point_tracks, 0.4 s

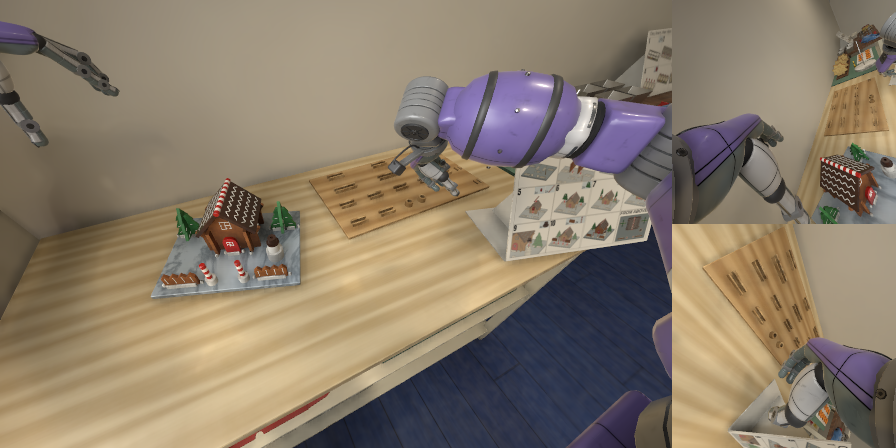R 239 -80 538, 71 60 37, -16 -37 91, 44, tips 15 18 124, 24 76 125, 6 76 125, -10 40 66. L -376 -163 354, 11 51 85, -40 81 -43, 96, tips 15 12 123, 21 -106 124, 4 -106 125, -13 -107 122. Base. Camera 512, 0 -70 -71
0: (411.4, 147.3, 0.493)
1: (452.9, 190.0, 0.509)
2: (436.3, 183.1, 0.567)
3: (0.015, 0.018, 0.124)
4: (0.024, 0.076, 0.125)
5: (0.006, 0.076, 0.125)
6: (-0.010, 0.040, 0.066)
10: (-45.7, 4.0, 0.251)
11: (36.5, 136.4, 0.329)
12: (106.1, 87.0, 0.379)
13: (0.015, 0.012, 0.123)
14: (0.021, -0.106, 0.124)
15: (0.004, -0.106, 0.125)
16: (-0.013, -0.107, 0.122)
base: (0.000, 0.000, 0.000)

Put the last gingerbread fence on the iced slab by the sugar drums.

0: (446.7, 147.3, 0.521)
1: (495.3, 179.3, 0.523)
2: (474.9, 176.2, 0.584)
3: (0.015, 0.017, 0.124)
5: (0.007, 0.076, 0.125)
6: (-0.010, 0.041, 0.066)
10: (-45.3, 4.3, 0.251)
11: (36.6, 136.6, 0.329)
12: (106.2, 87.1, 0.379)
